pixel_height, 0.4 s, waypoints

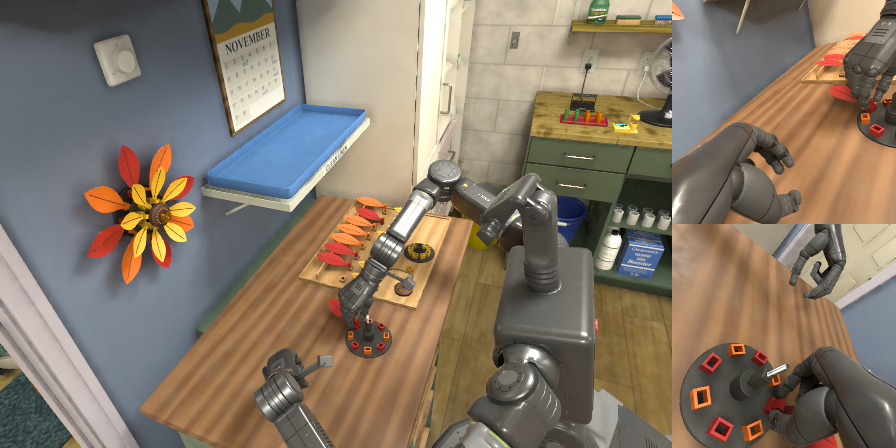R -1 886 806, -8 99 9, -78 -1 -62, 8, tips 15 31 124, 15 63 126, 6 44 71, -10 41 62, -21 39 57. L -138 857 620, 23 93 30, 45 17 -88, 26, tips 15 -26 124, 24 -68 126, 6 -67 125, -10 -40 66, -21 -39 60. Base. Camera 920, -4 57 82, 100 6 0

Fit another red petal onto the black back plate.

R355306062499497499502t500500500i500501499m500500502r500500503l500501502 L300374063500500500501t500500500i500500500m500500500r500500500l500500500 B500500500
